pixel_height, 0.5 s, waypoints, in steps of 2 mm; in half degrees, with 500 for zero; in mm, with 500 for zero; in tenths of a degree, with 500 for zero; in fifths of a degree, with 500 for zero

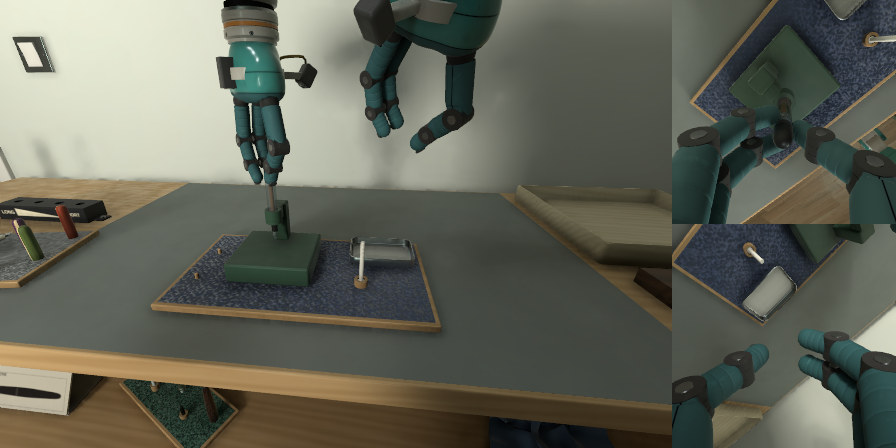R 74 37 325, -4 87 50, -68 -39 62, 22, tips 0 -21 146, 12 19 147, -12 19 147. L -93 100 381, 0 100 1, 59 0 -81, 4, tips 0 13 145, 12 -11 147, -12 -5 145. Base. Head 8 25. Camera 1057, 0 42 91, 100 0 0

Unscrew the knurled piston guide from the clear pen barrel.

R404127510500500500501t500500500i500501500m500501500 L270171479500367499496t500494498i500507498m500503499 B500500500
